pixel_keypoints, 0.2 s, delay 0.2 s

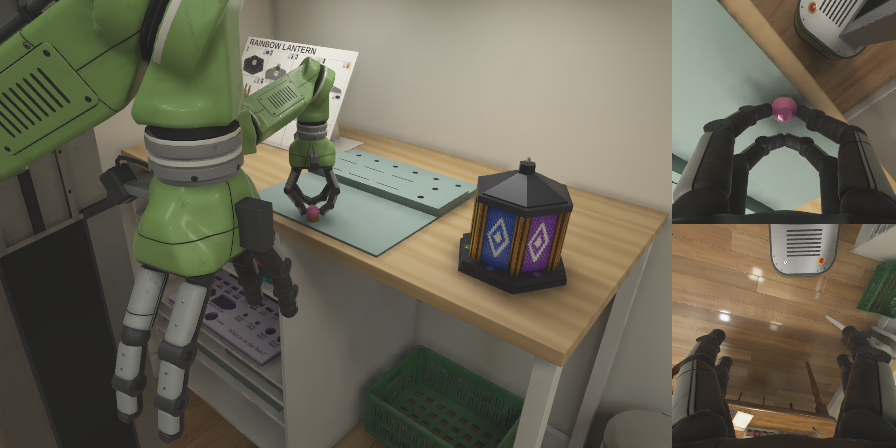R -92 96 410, -1 89 46, 45 -41 79, 126, tips 18 -74 147, 18 74 147, -18 74 147, -18 -74 147. L -49 -40 1090, -1 89 46, -100 2 -7, 22, tips 18 19 145, 18 -19 146, -18 -4 140, -18 6 141. Base. Camera 501, 1 -89 -46

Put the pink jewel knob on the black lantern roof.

L476369489471452490484452489t501466481i500547468m500531478r500469479 B500500500
